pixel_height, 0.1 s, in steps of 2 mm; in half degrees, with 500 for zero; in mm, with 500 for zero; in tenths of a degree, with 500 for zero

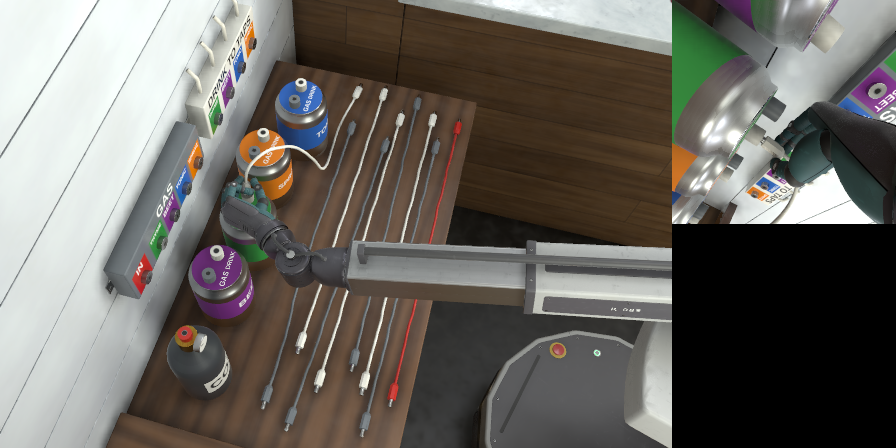R -180 1167 752, 0 11 99, -100 -1 0, 15, tips 15 30 122, 24 63 123, 7 56 123, -9 32 78, -18 32 70. Base. Camera 2155, 0 87 49, 100 0 0

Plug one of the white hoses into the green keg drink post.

R244183494500500500496t500504499i500499499m500496500r500500500l501501501 B500500500
